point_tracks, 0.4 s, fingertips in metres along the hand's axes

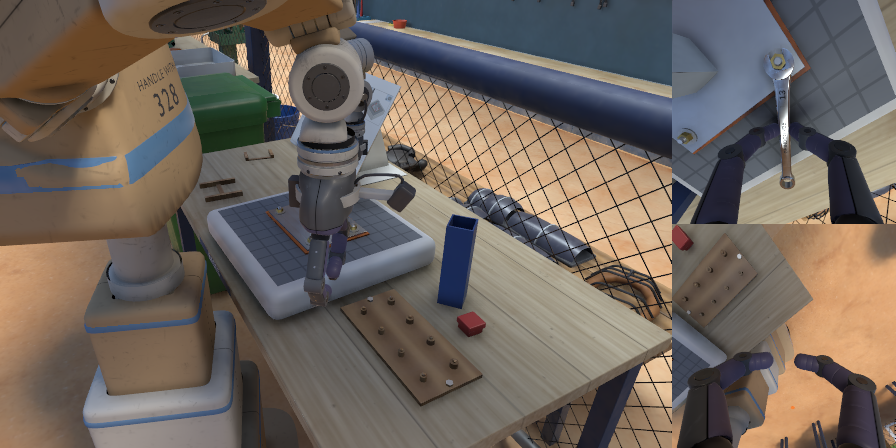R -8 72 562, 0 87 50, -24 48 -84, 21, tips 0 -19 130, 0 19 131. L 34 -66 1141, 1 87 49, 7 -49 87, 7, tips 0 13 145, 0 -11 146. Base. Camera 599, -1 -87 -50
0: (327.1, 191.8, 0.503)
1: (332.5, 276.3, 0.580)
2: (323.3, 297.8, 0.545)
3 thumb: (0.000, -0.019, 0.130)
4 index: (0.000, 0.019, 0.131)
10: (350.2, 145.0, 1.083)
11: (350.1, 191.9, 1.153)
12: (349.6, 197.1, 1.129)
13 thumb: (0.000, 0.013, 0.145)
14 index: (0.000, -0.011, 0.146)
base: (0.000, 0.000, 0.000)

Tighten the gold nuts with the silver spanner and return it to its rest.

0: (327.2, 191.8, 0.503)
1: (332.6, 276.3, 0.580)
2: (323.3, 297.9, 0.545)
10: (350.3, 144.3, 1.085)
11: (349.9, 191.8, 1.152)
12: (349.9, 195.6, 1.134)
13 thumb: (0.000, -0.003, 0.138)
14 index: (0.000, 0.011, 0.134)
